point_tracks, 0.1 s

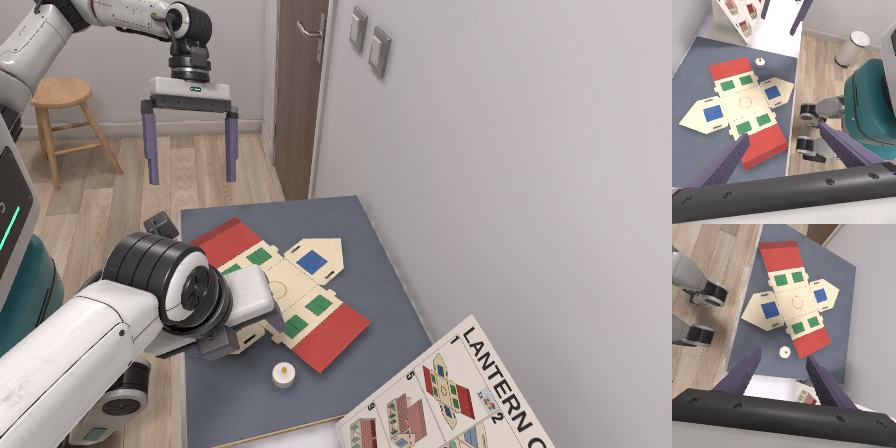R -121 150 551, 7 42 90, 93 -36 10, 82. L -259 -87 746, -3 98 19, -80 9 -59, 128. Camera 679, 13 -73 -67
0: (215.9, 314.9, 0.442)
1: (209.0, 348.8, 0.546)
2: (280.8, 320.0, 0.556)
10: (190.9, 107.9, 0.723)
11: (150.5, 176.8, 0.703)
12: (232.1, 174.7, 0.790)

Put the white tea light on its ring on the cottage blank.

0: (225.6, 332.5, 0.460)
1: (221.0, 348.5, 0.573)
2: (288.6, 336.5, 0.570)
10: (189.9, 119.0, 0.746)
11: (154.2, 185.5, 0.702)
12: (224.5, 184.2, 0.819)
